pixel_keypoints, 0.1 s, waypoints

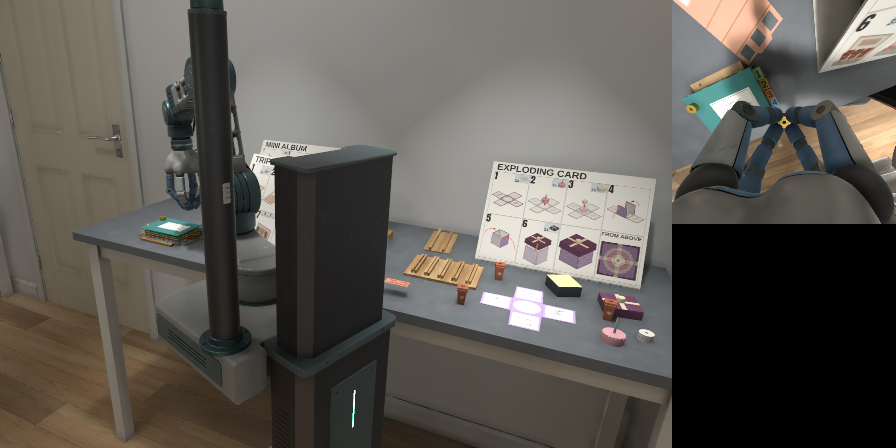R -429 -61 1405, 4 95 30, -4 30 -95, 13, tips 0 -16 157, 16 0 157, 0 16 157, -15 0 157. Base. Camera 557, 3 -94 -33

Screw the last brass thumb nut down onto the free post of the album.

R308423542311479538312482549t500504498i493500496m502493497r509500495 B501500500
